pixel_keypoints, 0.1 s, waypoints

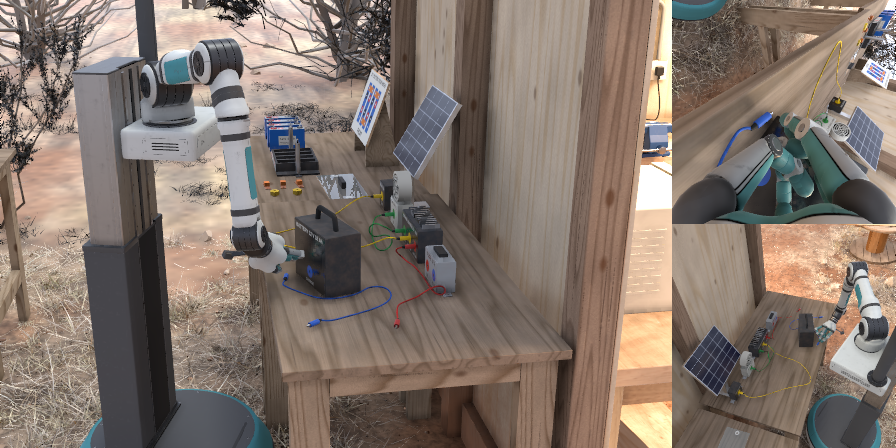R -151 100 2253, 21 29 93, 75 -66 3, 30, tips 0 32 91, 7 -4 149, 3 9 149, -16 22 108, 18 6 106. Base. Camera 897, -1 -94 -33

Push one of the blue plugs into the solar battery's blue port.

R425532501437563498450548496t500496510i500501500m500499499r500500500l505502485 B500501500
